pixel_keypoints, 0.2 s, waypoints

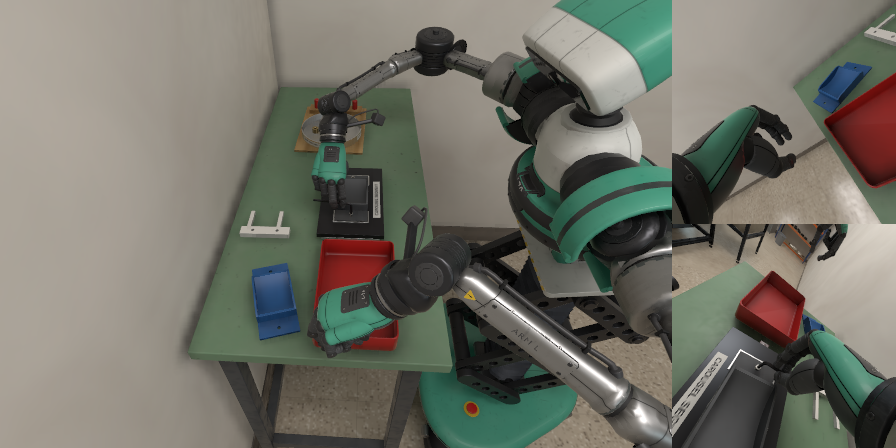R 6 -55 933, 3 75 66, -10 66 -75, 0, tips 16 39 124, 25 54 126, 6 53 125, -10 43 56, -22 41 51. L 14 166 578, 2 71 70, 100 4 -7, 21, tips 15 -29 124, 24 -65 125, 6 -64 125, -10 -40 66, -22 -39 60. Base. Camera 695, -2 -71 -71

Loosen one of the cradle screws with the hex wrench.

R499405488501466490503473491t502516494i497492497m499493496r500500500l500500500 L508594500520668500495665500t500500500i500501500m500500500r500500500l500500500 B500500500
